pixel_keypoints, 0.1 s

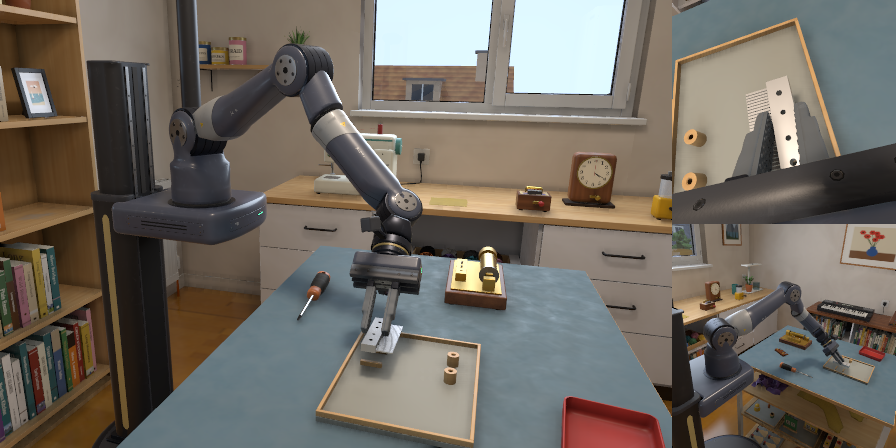R 62 158 804, -23 80 -55, -96 -8 28, 21. Base. Camera 422, 2 -97 -26

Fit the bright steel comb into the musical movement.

R553550504546647508533645500 B500500500
